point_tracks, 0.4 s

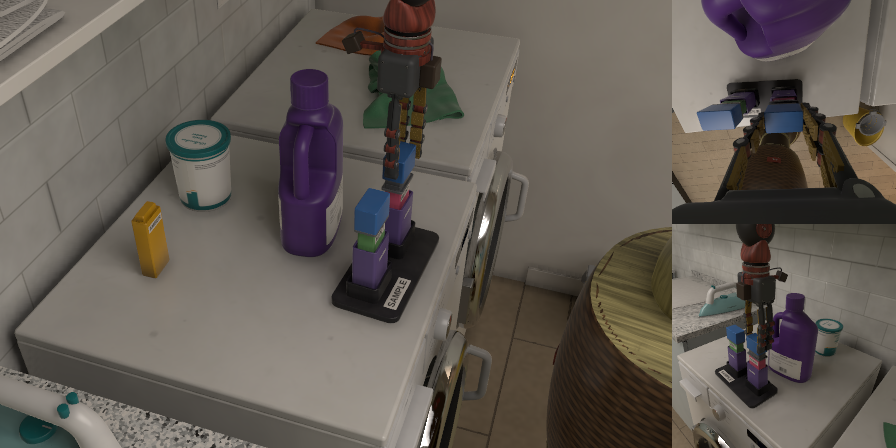R 96 -104 1166, 0 78 62, 41 -57 71, 55. Camera 835, 0 -78 -62
0: (403.5, 82.2, 1.091)
1: (390.2, 166.4, 1.139)
2: (407.4, 141.3, 1.192)

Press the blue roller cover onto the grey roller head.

0: (402.4, 98.4, 1.107)
1: (390.7, 178.7, 1.159)
2: (405.0, 157.3, 1.204)
